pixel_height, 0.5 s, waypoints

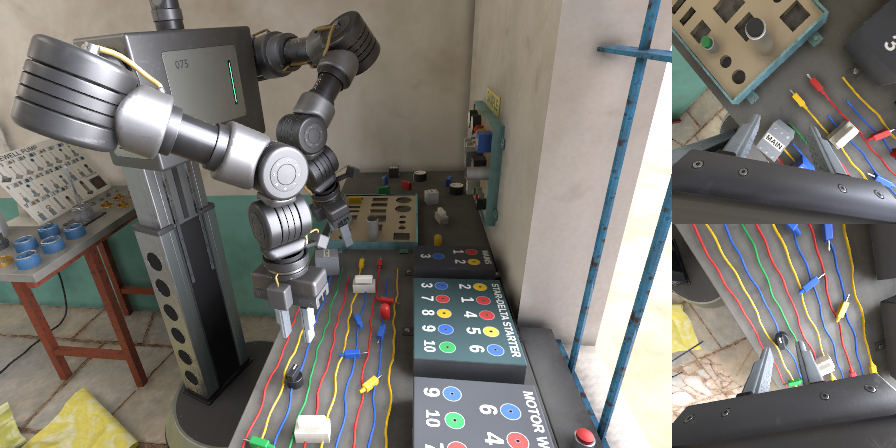R -102 450 535, 0 100 0, 93 0 -37, 32. L -25 449 886, 18 94 30, 44 20 -88, 64. Base. Camera 555, -3 43 90, 100 8 0

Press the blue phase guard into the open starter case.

R297330106 L316265069473562530500
